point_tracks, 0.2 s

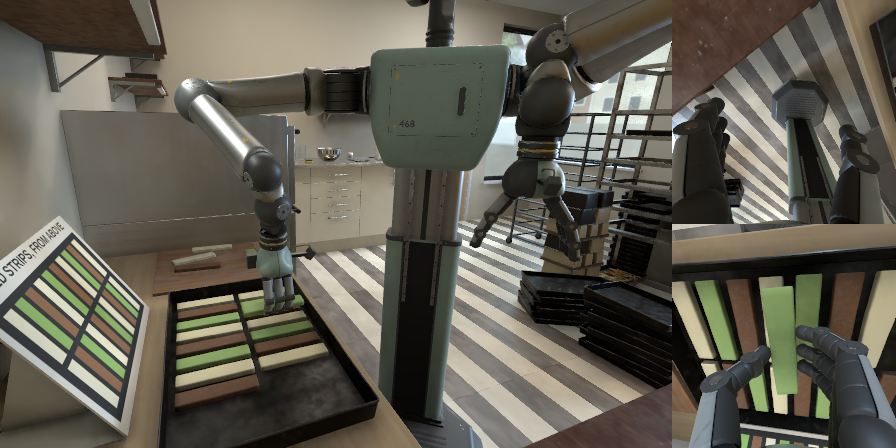R -143 178 816, -6 92 40, 41 38 -83, 28, tips 0 -24 145, 23 22 146, 0 22 146, -23 22 146. L 326 34 620, -1 96 27, -96 -9 25, 126, tips 0 76 145, 23 -74 147, 0 -74 147, -23 -74 147. Base. Camera 472, 2 -96 -27
0: (272.4, 254.6, 0.769)
1: (270.1, 294.7, 0.836)
2: (275.7, 306.5, 0.796)
3: (0.000, -0.024, 0.145)
4: (0.023, 0.022, 0.146)
5: (0.000, 0.022, 0.146)
6: (-0.023, 0.022, 0.146)
10: (532.6, 173.9, 0.587)
11: (476.7, 238.4, 0.638)
12: (568.4, 246.8, 0.601)
13: (0.000, 0.076, 0.145)
14: (0.023, -0.074, 0.147)
15: (0.000, -0.074, 0.147)
16: (-0.023, -0.074, 0.147)
base: (0.000, 0.000, 0.000)

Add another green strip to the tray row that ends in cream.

0: (280.5, 263.3, 0.722)
1: (277.8, 306.4, 0.785)
2: (282.0, 315.7, 0.757)
3: (0.000, -0.021, 0.144)
4: (0.023, 0.020, 0.147)
5: (0.000, 0.020, 0.146)
6: (-0.023, 0.020, 0.146)
10: (532.7, 174.0, 0.587)
11: (476.7, 238.4, 0.639)
12: (568.4, 246.8, 0.601)
